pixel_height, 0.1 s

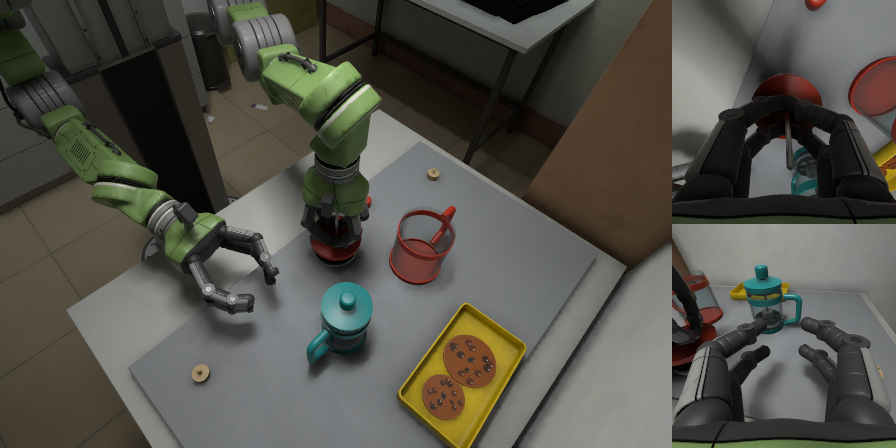R -96 513 256, 82 24 -52, -54 0 -84, 36, tips 18 -26 147, 18 26 147, -18 26 147, -18 -26 147. L 16 529 366, 1 100 0, 96 -1 -28, 0, tips 19 5 142, 18 -4 143, -18 -4 142, -18 5 142. Base. Camera 600, 3 81 59, 100 -4 0

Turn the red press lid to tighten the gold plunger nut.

R257287086500500500499t500500500i500500500m500500500r500501500 L333234061500558500500t500476485i500538471m500536473r500465474 B500500500
